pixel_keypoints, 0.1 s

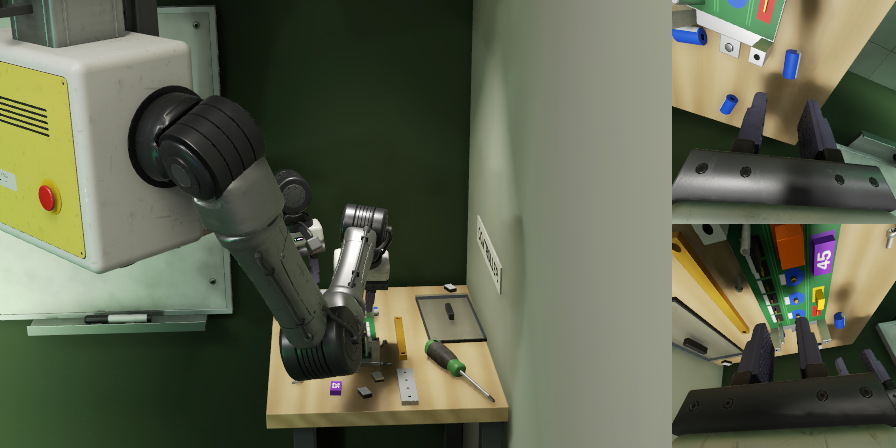R 41 138 1936, -4 77 64, -100 -1 -4, 25. L -63 101 2061, 14 94 32, -97 19 -13, 34. Base. Camera 884, -2 -94 -34

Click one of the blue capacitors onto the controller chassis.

R549536489554593501529591500 L466511502455600503482596504 B500500500
